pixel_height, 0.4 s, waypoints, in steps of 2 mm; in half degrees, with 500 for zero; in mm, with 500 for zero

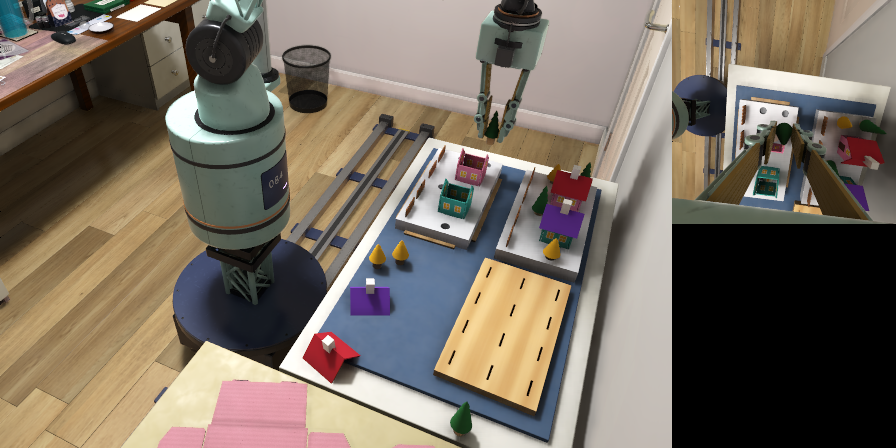R 349 682 1108, -1 100 -2, 90 0 -43, 30. Camera 1629, 0 66 75, 100 0 0

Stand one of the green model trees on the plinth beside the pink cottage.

R490146445503500499498
